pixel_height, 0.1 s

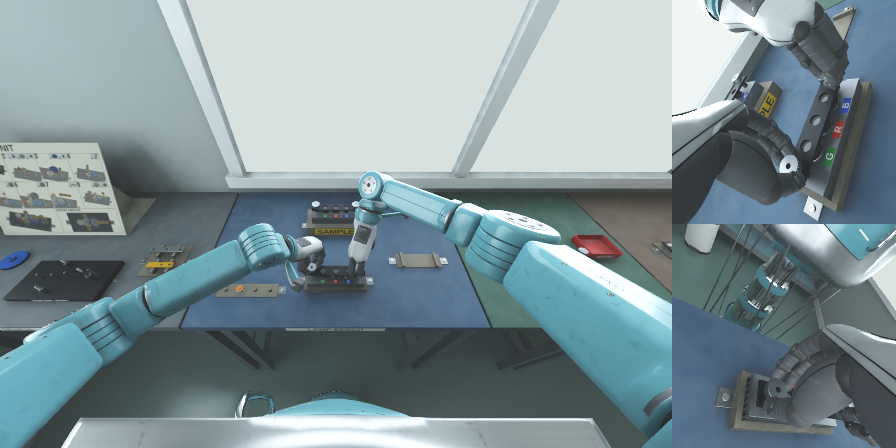R 65 532 322, 1 100 0, -45 1 -89, 17, tips 15 31 124, 24 63 125, 6 63 124. L -66 532 321, -1 100 0, -58 -1 -81, 17, tips 16 -31 124, 24 -63 125, 6 -63 124. Base. Head 0 48. Camera 606, 0 74 67, 100 0 0

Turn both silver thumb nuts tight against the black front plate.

R359266075500553501486t502512497i498492498m501494498 L311266074500554499485t501480493i499510497m500509497 B500500500
